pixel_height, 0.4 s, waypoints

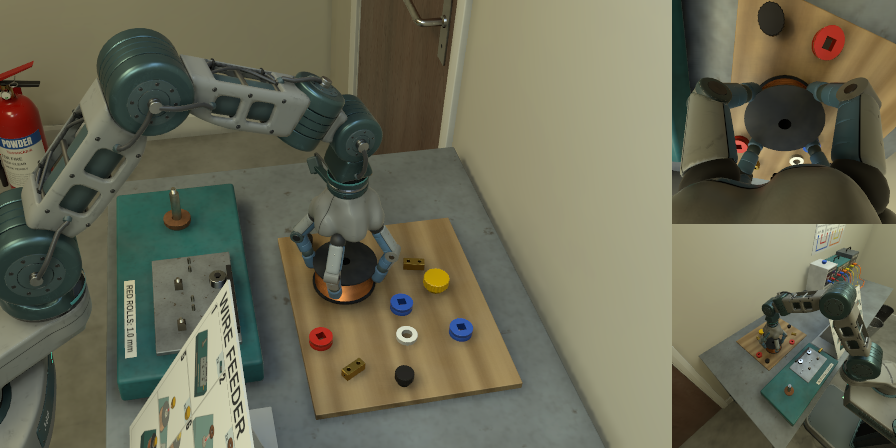R 32 904 899, 0 100 0, 97 0 -26, 84, tips 0 -50 157, 52 0 157, 0 52 157, -51 0 157. Base. Camera 959, 1 67 74, 100 -2 0

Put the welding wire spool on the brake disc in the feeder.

R298221123513466463485t500529491i457500483m500456484r543500483 B500500500
